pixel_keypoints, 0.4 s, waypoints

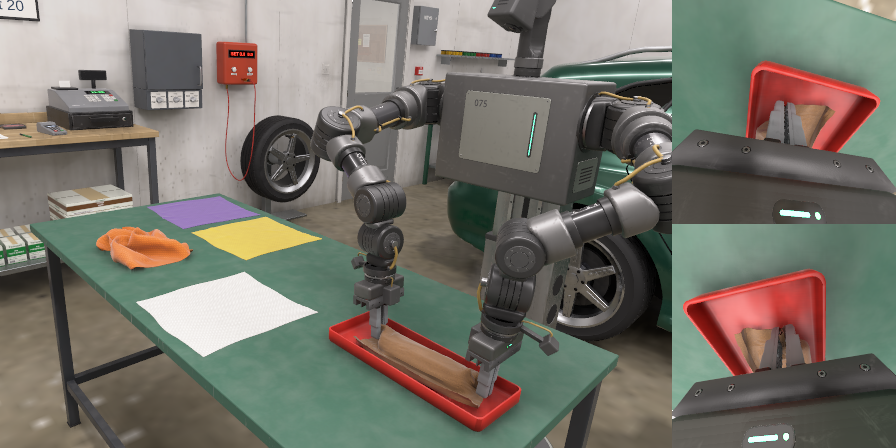R 92 232 1133, 0 97 26, 72 -18 67, 7. L 272 300 957, -10 93 36, -72 18 -67, 3. Base. Camera 1389, 5 -95 -31

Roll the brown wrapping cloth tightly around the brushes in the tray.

R540565498538646497544642493 L666646488645733490653723494 B500500500
